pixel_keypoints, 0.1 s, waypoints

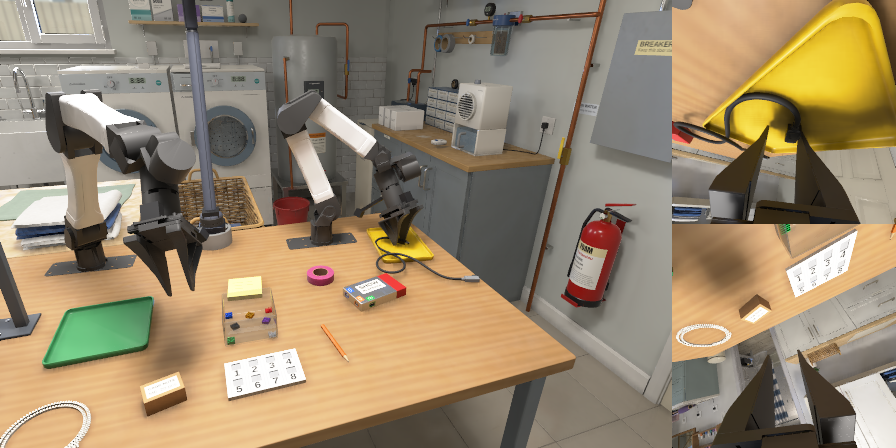R -253 102 658, 23 91 -33, 97 -23 5, 34. L 176 44 1146, 37 93 -5, 70 -24 67, 38. Camera 523, 1 -91 -41

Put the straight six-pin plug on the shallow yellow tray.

R337493501329597501359587501 L544461498566516501552525496
